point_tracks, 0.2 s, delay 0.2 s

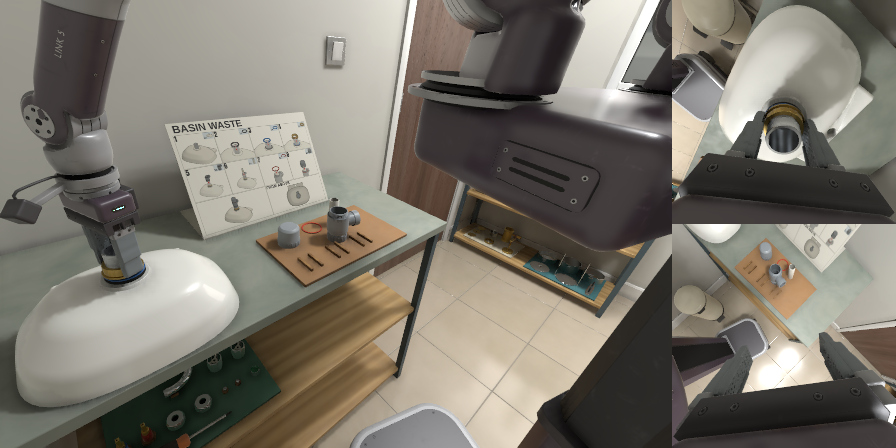R 337 -292 623, -48 70 53, -8 -63 77, 94. L -349 59 492, -6 86 50, -89 -27 36, 53. Camera 458, 6 -86 -50
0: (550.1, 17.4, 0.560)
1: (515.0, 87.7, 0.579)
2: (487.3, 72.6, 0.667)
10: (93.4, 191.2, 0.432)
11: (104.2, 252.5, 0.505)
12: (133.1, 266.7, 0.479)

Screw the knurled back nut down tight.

0: (549.9, 17.5, 0.560)
1: (514.8, 87.8, 0.580)
2: (487.1, 72.6, 0.668)
10: (95.2, 191.3, 0.435)
11: (126.4, 247.8, 0.522)
12: (111.0, 271.7, 0.468)
